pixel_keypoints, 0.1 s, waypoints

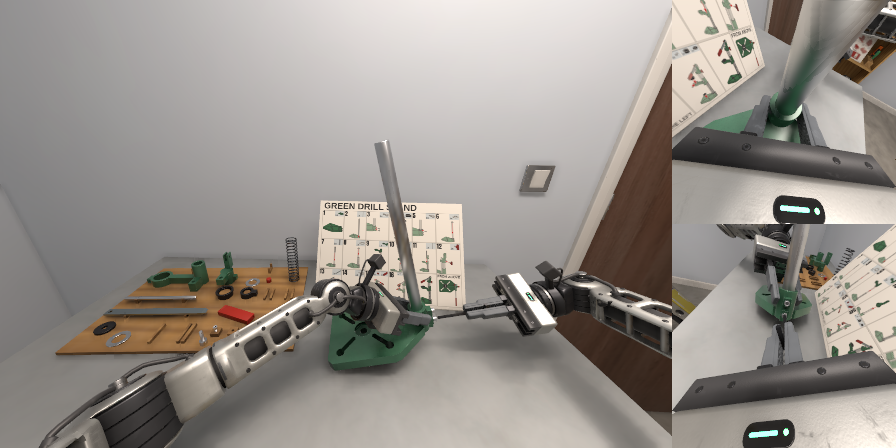R 286 184 474, -96 23 15, -6 -70 71, 4. L 176 191 485, 89 28 35, 28 26 -92, 38. Base. Head -5 21. Camera 447, 0 -93 -36

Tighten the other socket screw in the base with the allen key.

R696615496635637510632624485 L533617499582634535577624465 B500500500 E504500
